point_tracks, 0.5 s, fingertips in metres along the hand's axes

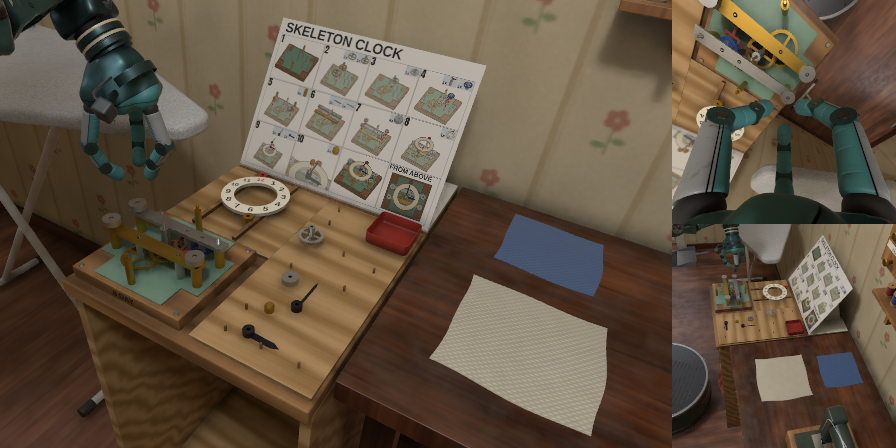R -279 -82 696, -8 81 58, -93 -28 26, 31, tips 0 -24 153, 20 12 153, -20 12 152. Base. Camera 1263, 9 -81 -58
0: (119.9, 79.8, 0.626)
1: (149.4, 168.6, 0.690)
2: (119.4, 159.5, 0.703)
3 thumb: (0.000, -0.024, 0.153)
4 index: (0.020, 0.012, 0.153)
5 middle: (-0.020, 0.012, 0.152)
base: (0.000, 0.000, 0.000)

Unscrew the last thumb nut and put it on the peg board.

0: (117.2, 85.7, 0.633)
1: (145.0, 173.5, 0.696)
2: (116.4, 163.5, 0.710)
3 thumb: (0.000, -0.023, 0.153)
4 index: (0.020, 0.011, 0.153)
5 middle: (-0.021, 0.011, 0.152)
